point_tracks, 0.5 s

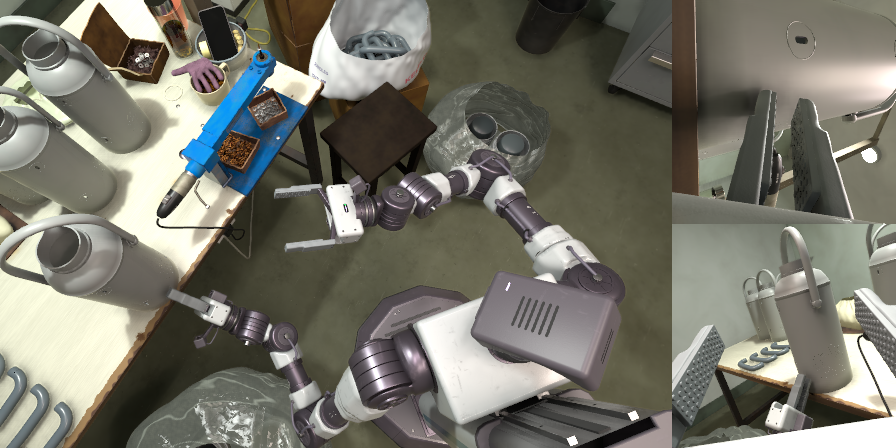R -93 -8 760, -94 11 -32, -23 -90 37, 102. L -384 154 920, -78 -47 -42, 50 -6 -86, 14. Camera 1663, -4 -32 -95
0: (344.9, 212.4, 0.799)
1: (291.5, 248.6, 0.737)
2: (279.6, 190.4, 0.783)
10: (213.7, 310.5, 0.971)
11: (167.1, 291.3, 0.905)
12: (165.0, 290.0, 0.935)

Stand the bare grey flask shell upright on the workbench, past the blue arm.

0: (345.0, 212.4, 0.799)
1: (291.7, 248.6, 0.737)
2: (279.6, 190.4, 0.783)
10: (206.6, 306.7, 0.974)
11: (159.7, 287.4, 0.909)
12: (157.8, 286.2, 0.939)
